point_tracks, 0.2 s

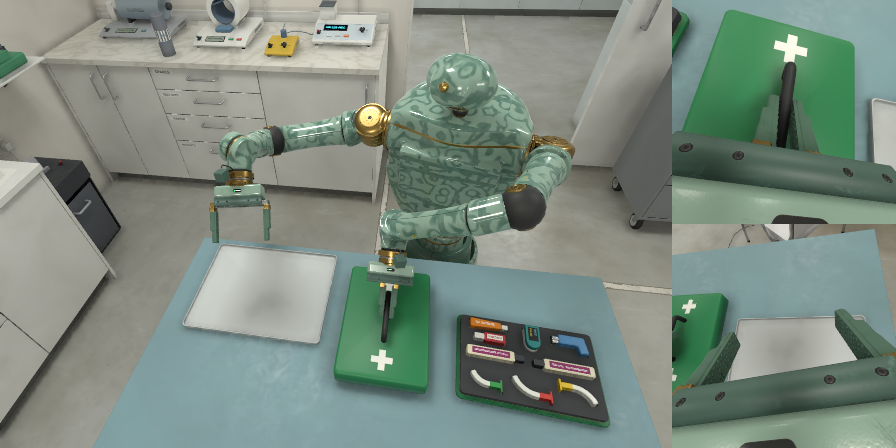R -225 30 947, 5 100 -8, -100 5 1, 110. L 124 217 979, -10 99 -3, -98 -10 16, 13. Base. Camera 931, -4 -70 -72
0: (238.7, 185.7, 0.957)
1: (267.6, 234.4, 0.947)
2: (212.9, 237.1, 0.948)
10: (390.5, 262.6, 0.982)
11: (378.7, 310.6, 0.981)
12: (392.5, 312.4, 0.976)
base: (0.000, 0.000, 0.000)

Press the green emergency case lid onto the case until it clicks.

0: (238.7, 185.7, 0.957)
1: (267.6, 234.3, 0.947)
2: (212.9, 237.1, 0.948)
10: (390.7, 262.2, 0.979)
11: (381.6, 310.7, 0.977)
12: (389.8, 311.8, 0.974)
